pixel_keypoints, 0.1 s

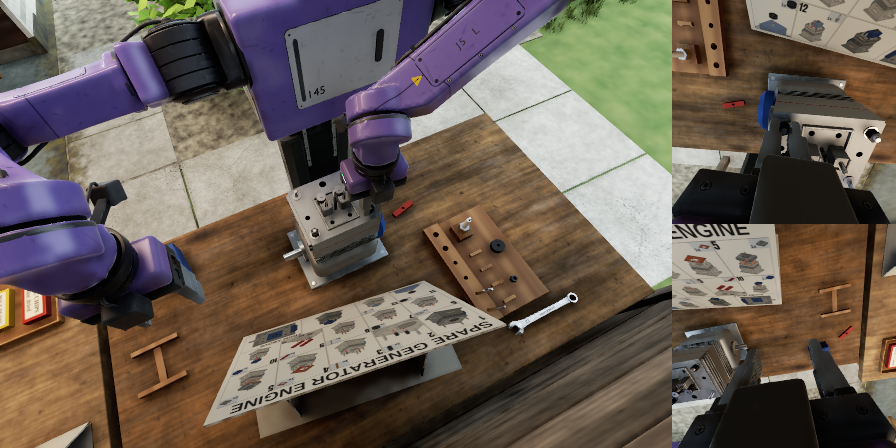R -216 102 423, 4 46 89, -91 39 -16, 60. L 63 -35 599, 4 46 89, -94 32 -12, 12. Base. Camera 1539, -4 -46 -89

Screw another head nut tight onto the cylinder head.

R273571500 L537409500528468506538472494 B500500500
